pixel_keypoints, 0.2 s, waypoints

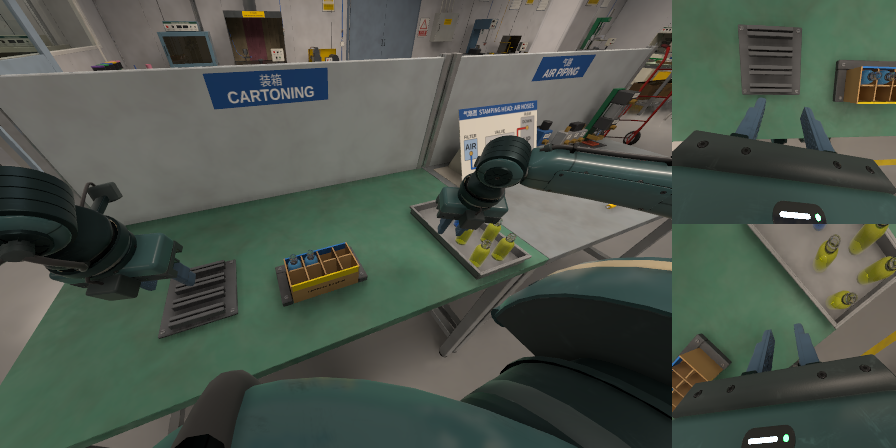R 267 12 522, 6 51 86, 99 11 -13, 29. L -274 93 367, -5 48 87, 99 -10 11, 50. Base. Head -23 41. Camera 496, 0 -75 -66

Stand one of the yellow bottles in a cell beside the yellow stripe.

R661456511623501510646507502 L273542500 B500500500 E500500
